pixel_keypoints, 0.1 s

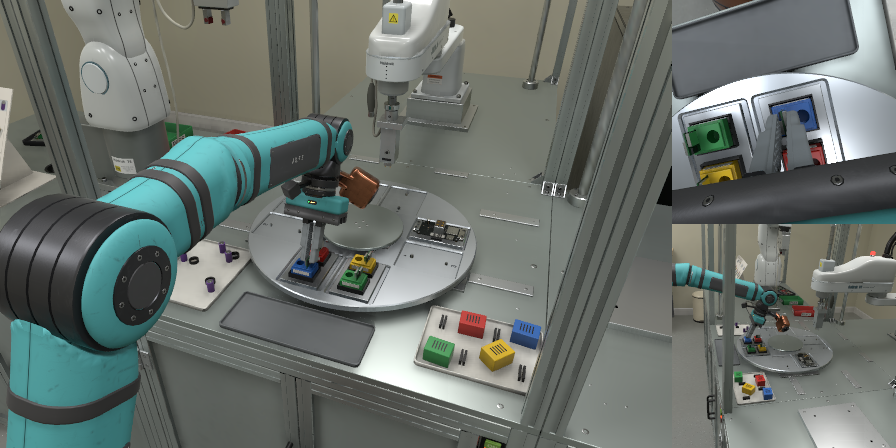R -50 60 956, -15 97 21, -92 -21 33, 8. Base. Camera 647, 0 -84 -54

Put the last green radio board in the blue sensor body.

R482454500477546501469543499 B500500500
